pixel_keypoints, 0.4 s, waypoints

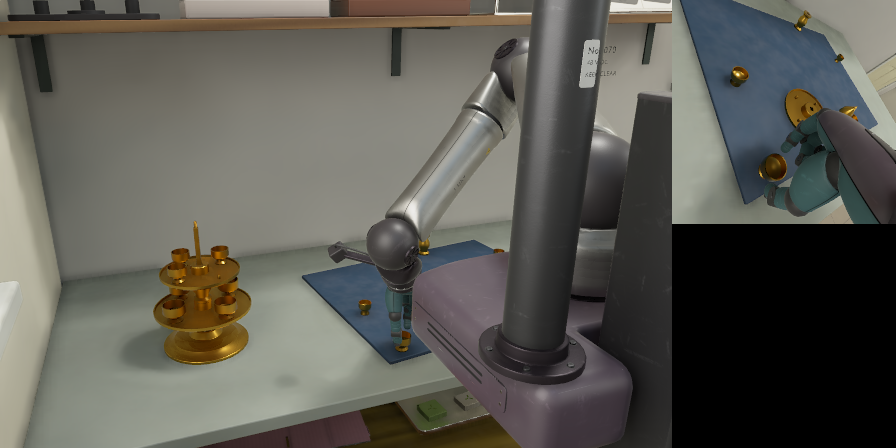R 118 187 1022, 2 94 33, 40 -31 86, 26, tips 15 18 124, 15 75 125, 6 43 74, -10 40 66, -21 39 59. Base. Camera 569, -1 -94 -34

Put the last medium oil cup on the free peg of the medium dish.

R567575507562674511568660503t500506500i500492500m500500499r500500499l500500500 B500500500
